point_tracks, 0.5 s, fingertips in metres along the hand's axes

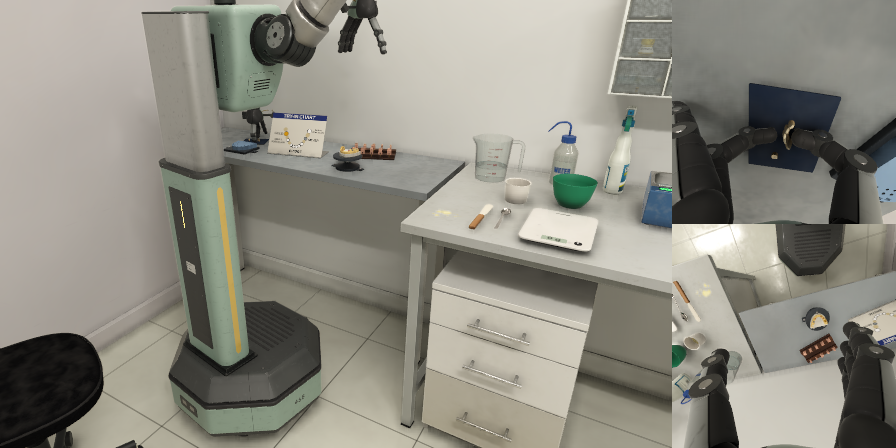R 85 -543 1484, 2 91 41, -75 -25 61, 126, tips 0 -75 145, 23 74 147, 0 74 147, -23 74 147. L -359 -378 2180, 1 89 46, -6 46 -89, 15, tips 0 17 129, 23 -101 130, 0 -15 131, -23 -103 129. Base. Camera 1350, -1 -91 -41
0: (362.5, 4.2, 1.435)
1: (381.7, 47.7, 1.440)
2: (344.4, 46.2, 1.529)
3 thumb: (0.000, -0.075, 0.145)
4 index: (0.023, 0.074, 0.147)
5 middle: (0.000, 0.074, 0.147)
6 ring: (-0.023, 0.074, 0.147)
10: (253.3, 113.2, 2.125)
11: (254.9, 140.7, 2.165)
12: (256.5, 138.4, 2.195)
13 thumb: (0.000, 0.017, 0.129)
14 index: (0.023, -0.101, 0.130)
15 middle: (0.000, -0.015, 0.131)
16 ring: (-0.023, -0.103, 0.129)
base: (0.000, 0.000, 0.000)

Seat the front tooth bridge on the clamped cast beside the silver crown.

0: (362.4, 4.2, 1.435)
1: (381.6, 47.7, 1.440)
2: (344.3, 46.2, 1.529)
10: (253.3, 113.3, 2.125)
11: (255.2, 140.4, 2.170)
12: (256.2, 138.9, 2.190)
13 thumb: (0.000, 0.011, 0.129)
14 index: (0.023, -0.103, 0.129)
15 middle: (0.000, -0.008, 0.131)
